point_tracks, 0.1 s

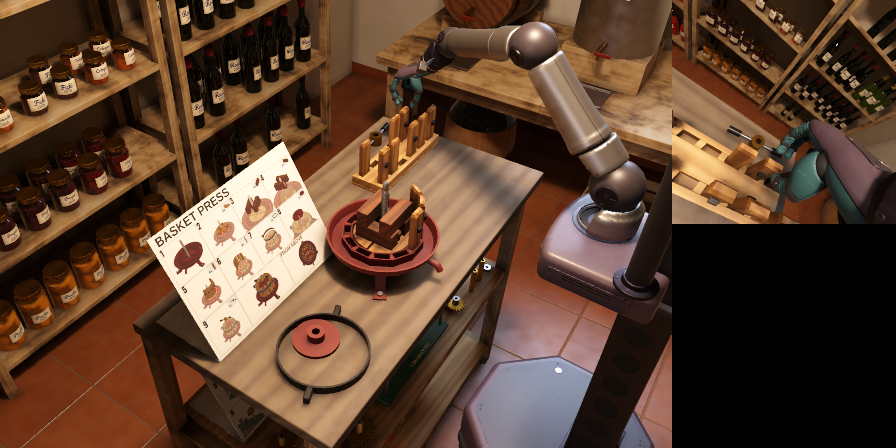R 199 -347 1894, 0 76 65, -81 -38 44, 29, tips 15 25 124, 24 69 125, 7 69 125, -10 40 66, -21 39 59. Base. Camera 1119, 0 -76 -65
0: (407.9, 62.5, 1.816)
1: (412.3, 103.7, 1.883)
2: (397.4, 98.6, 1.905)
3: (0.015, 0.025, 0.124)
4: (0.024, 0.069, 0.125)
5: (0.007, 0.069, 0.125)
6: (-0.010, 0.040, 0.066)
7: (-0.021, 0.039, 0.059)
base: (0.000, 0.000, 0.000)

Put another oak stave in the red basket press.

0: (406.7, 69.2, 1.828)
1: (410.1, 109.4, 1.897)
2: (397.7, 105.1, 1.915)
3: (0.015, 0.029, 0.124)
4: (0.024, 0.068, 0.125)
5: (0.007, 0.068, 0.124)
